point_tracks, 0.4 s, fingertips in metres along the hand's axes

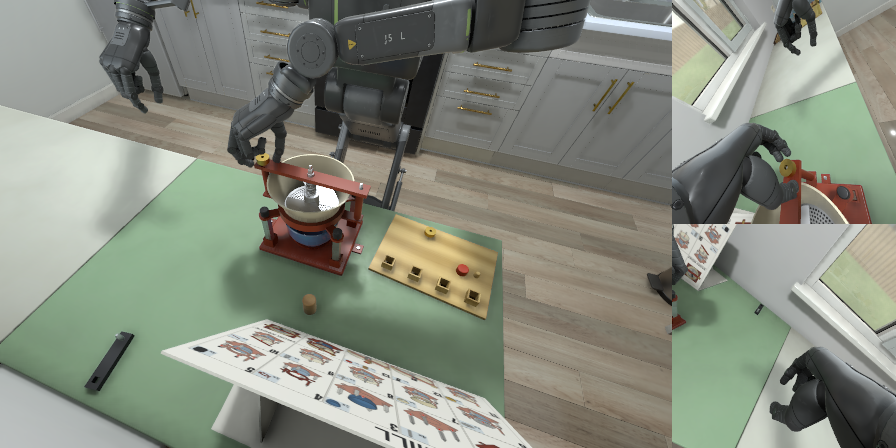R -398 -261 639, -3 65 76, -33 71 -62, 16, tips 15 25 124, 15 69 125, 7 44 74, -10 40 66, -21 39 60. L -141 -129 575, -3 65 76, 99 -9 12, 34, tips 15 -22 124, 24 -71 125, 6 -71 125, -10 -40 66, -22 -39 59. Base. Camera 562, 3 -65 -76
0: (119.8, 38.0, 0.547)
1: (154.9, 97.1, 0.650)
2: (142.8, 104.8, 0.628)
3 thumb: (0.015, 0.025, 0.124)
4 index: (0.015, 0.069, 0.125)
5 middle: (0.007, 0.044, 0.074)
6 ring: (-0.010, 0.040, 0.066)
7 little: (-0.021, 0.039, 0.060)
10: (250.2, 95.6, 0.484)
11: (276.1, 155.2, 0.579)
12: (247.5, 157.1, 0.572)
13 thumb: (0.015, -0.022, 0.124)
14 index: (0.024, -0.071, 0.125)
15 middle: (0.006, -0.071, 0.125)
16 ring: (-0.010, -0.040, 0.066)
17 little: (-0.022, -0.039, 0.059)
base: (0.000, 0.000, 0.000)

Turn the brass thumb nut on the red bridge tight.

0: (120.1, 38.0, 0.548)
1: (155.1, 97.0, 0.650)
2: (142.9, 104.8, 0.628)
4 index: (0.016, 0.068, 0.125)
5 middle: (0.006, 0.044, 0.074)
10: (250.1, 95.2, 0.484)
11: (272.8, 149.5, 0.589)
12: (250.7, 162.1, 0.562)
14 index: (0.024, -0.070, 0.125)
15 middle: (0.006, -0.072, 0.125)
17 little: (-0.021, -0.040, 0.059)
